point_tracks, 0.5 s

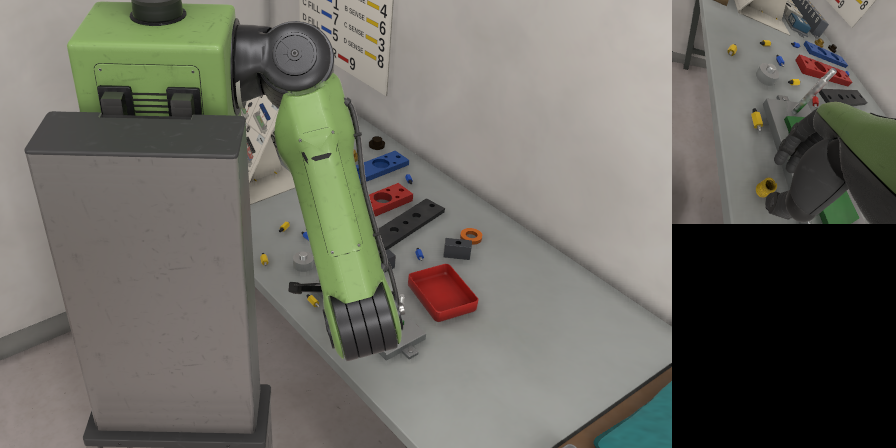R 1 180 1485, -2 80 60, 7 -59 80, 30, tips 14 24 124, 23 70 125, 6 69 125, -10 41 66. Base. Camera 1085, 2 -80 -60
0: (336.7, 268.4, 1.414)
1: (334.5, 325.3, 1.465)
2: (336.4, 307.4, 1.505)
3: (0.014, 0.024, 0.124)
4: (0.023, 0.070, 0.125)
5: (0.006, 0.069, 0.125)
6: (-0.010, 0.041, 0.066)
base: (0.000, 0.000, 0.000)

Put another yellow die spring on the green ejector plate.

0: (335.8, 279.3, 1.429)
1: (333.6, 335.3, 1.481)
2: (335.5, 317.3, 1.521)
3: (0.015, 0.024, 0.124)
